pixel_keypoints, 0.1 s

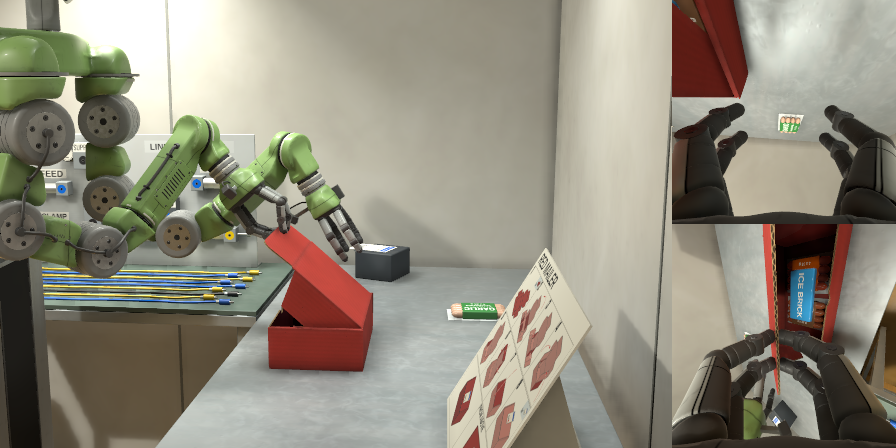R -118 16 1672, 65 76 7, -76 63 18, 0, tips 18 -16 145, 18 -1 143, -18 -2 143, -18 -16 145. L 33 51 1841, 53 84 10, 5 -15 99, 89, tips 19 53 147, 18 -52 147, -18 -53 147, -18 53 147. Base. Camera 531, -1 -98 -17

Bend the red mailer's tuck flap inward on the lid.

R403443500445507500438516500t500511496i500486492m500487493r500518493 L509467495532535493530545492t500500501i500500500m500500500r500500500 B500500500
